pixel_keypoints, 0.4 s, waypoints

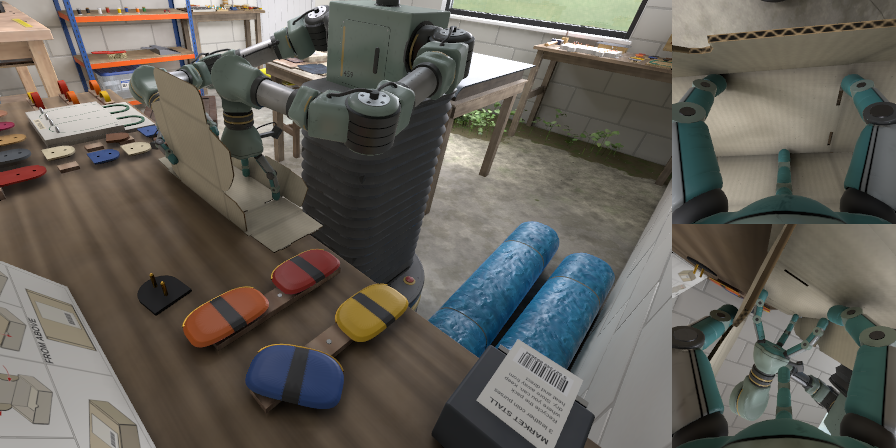R -325 -173 837, 63 75 -22, 68 -40 61, 108, tips 0 -63 147, 53 31 147, -53 31 147. L -209 -85 816, -6 80 59, 94 24 -23, 136, tips 0 76 146, 66 -38 146, -66 -38 147. Base. Camera 1242, 6 -80 -59

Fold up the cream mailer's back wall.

R339350515342412518387392514t500504500i500500500m500500500 L405382508438462513386444511t500496502i500500500m505498501 B500500500
